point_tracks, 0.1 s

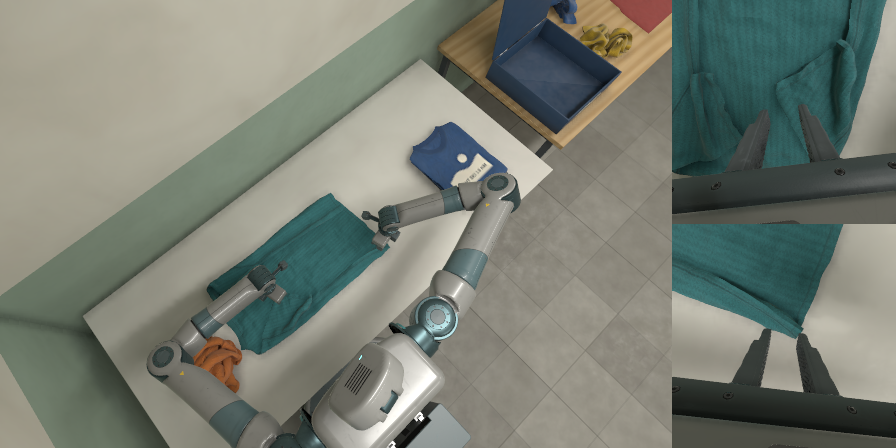R 180 72 1603, 2 35 94, 56 -78 28, 37. L -228 261 1537, 1 35 94, 83 52 -20, 41. Base. Camera 2425, -1 -35 -94
0: (385.4, 231.5, 1.491)
1: (378.4, 247.8, 1.595)
2: (386.3, 236.1, 1.611)
10: (267.3, 287.6, 1.425)
11: (279.3, 299.1, 1.531)
12: (265.9, 289.7, 1.543)
base: (0.000, 0.000, 0.000)

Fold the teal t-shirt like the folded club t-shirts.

0: (385.3, 234.0, 1.514)
1: (377.4, 249.3, 1.619)
2: (386.7, 238.8, 1.634)
10: (273.7, 288.8, 1.447)
11: (284.3, 300.9, 1.552)
12: (272.5, 290.0, 1.567)
